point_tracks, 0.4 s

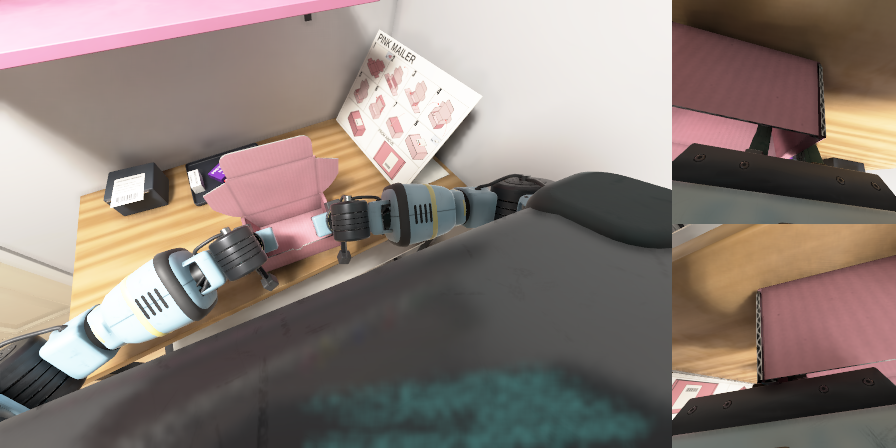R -18 -15 642, -21 -4 98, -93 32 -19, 9. L -203 45 592, -21 -1 98, -92 33 -20, 28. Base. Camera 1355, 0 -54 -84
0: (338.6, 218.6, 0.525)
1: (333.4, 215.9, 0.645)
2: (323.5, 219.3, 0.640)
10: (246.6, 246.2, 0.475)
11: (244.4, 244.4, 0.587)
12: (263.4, 237.9, 0.597)
base: (0.000, 0.000, 0.000)

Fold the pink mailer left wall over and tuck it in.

0: (338.0, 220.7, 0.530)
1: (331.6, 217.2, 0.649)
2: (324.8, 219.6, 0.645)
10: (241.7, 249.8, 0.478)
11: (243.1, 244.3, 0.592)
12: (255.9, 239.8, 0.598)
